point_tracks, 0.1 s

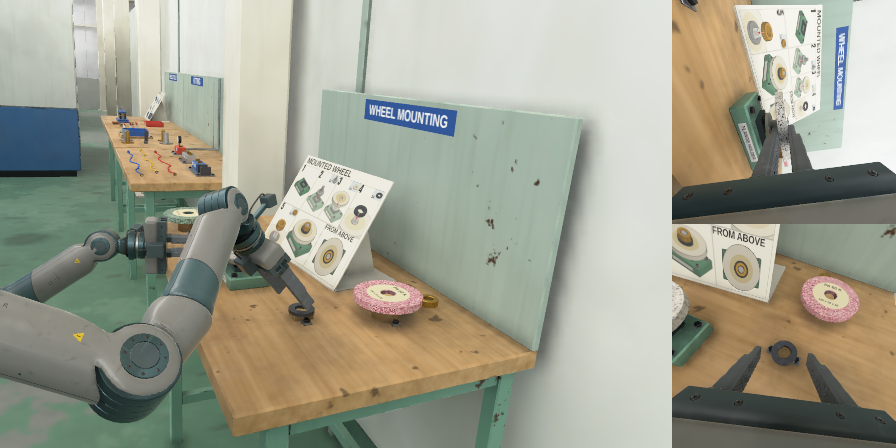R -90 145 1076, 42 66 62, 67 24 -70, 84. L -288 54 1264, 97 2 24, 8 -96 -26, 16. Base. Camera 490, 7 -96 -26
0: (262.3, 257.1, 1.001)
1: (276.9, 284.7, 1.113)
2: (307.4, 301.6, 1.040)
10: (165.0, 244.5, 1.235)
11: (216.9, 238.0, 1.259)
12: (216.5, 252.0, 1.269)
base: (0.000, 0.000, 0.000)

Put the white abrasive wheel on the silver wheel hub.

0: (262.2, 257.0, 1.001)
1: (276.8, 284.6, 1.112)
2: (307.3, 301.5, 1.039)
10: (164.7, 250.5, 1.238)
11: (216.4, 246.4, 1.264)
12: (216.3, 254.1, 1.269)
